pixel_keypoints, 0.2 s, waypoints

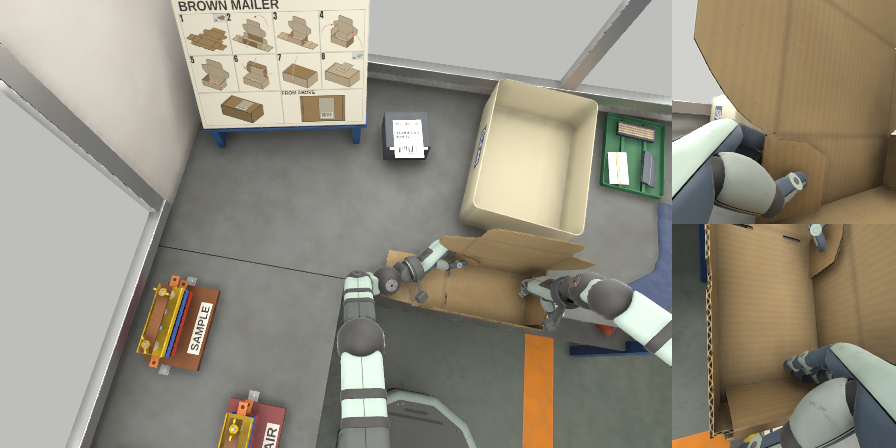R 471 197 938, 25 70 67, -37 -57 73, 79, tips 13 -2 105, 18 89 104, 4 91 105, -10 94 100. L 316 89 995, 93 23 29, -28 95 14, 0, tips 17 -36 101, 19 -52 106, 4 -46 105, -10 -40 102. Base. Camera 1827, 0 -33 -94

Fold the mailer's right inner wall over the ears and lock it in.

R704576507711653498684601507t500489497i500512493m500510494r498505497 L582537507623556507624550508t491475485i497527487m500507496r500500500 B500500500
